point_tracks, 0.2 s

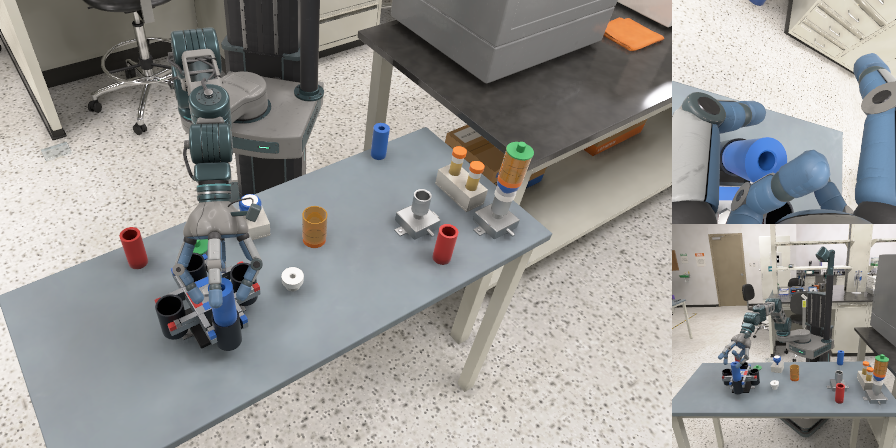R -203 120 1028, 6 100 -1, -99 6 -12, 55, tips 0 -37 158, 93 0 158, 0 37 158, 24 0 99. Base. Camera 1055, 4 -69 -73
0: (214.9, 222.9, 1.029)
1: (240.5, 289.9, 1.033)
2: (197.0, 293.0, 1.023)
3: (0.000, -0.037, 0.158)
4: (0.093, 0.000, 0.158)
5: (0.000, 0.037, 0.158)
6: (0.024, 0.000, 0.099)
base: (0.000, 0.000, 0.000)

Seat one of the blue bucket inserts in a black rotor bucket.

0: (214.2, 232.3, 1.012)
1: (240.6, 300.3, 1.015)
2: (196.4, 303.7, 1.006)
6: (0.023, 0.000, 0.099)
